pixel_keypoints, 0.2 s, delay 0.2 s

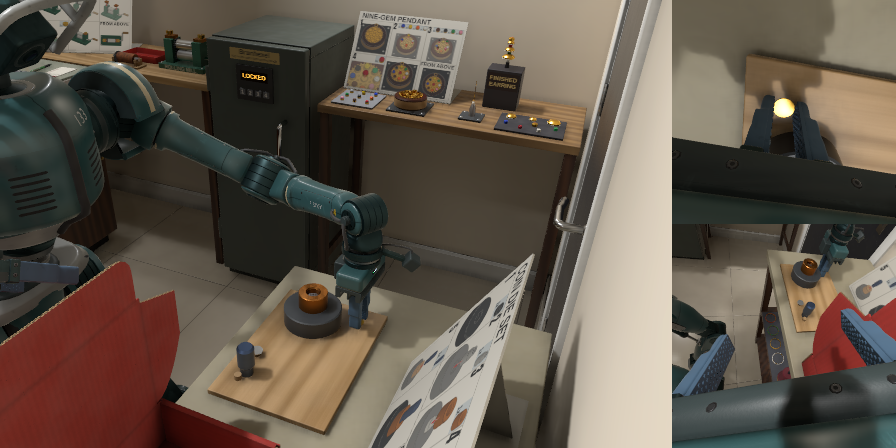R -366 69 734, 56 14 81, 83 -14 -55, 110. L 41 167 1070, -3 87 49, -43 43 -79, 21. Camera 700, 3 -87 -50

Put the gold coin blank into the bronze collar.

R117570500177589500236574501 L531543521524634522531619518
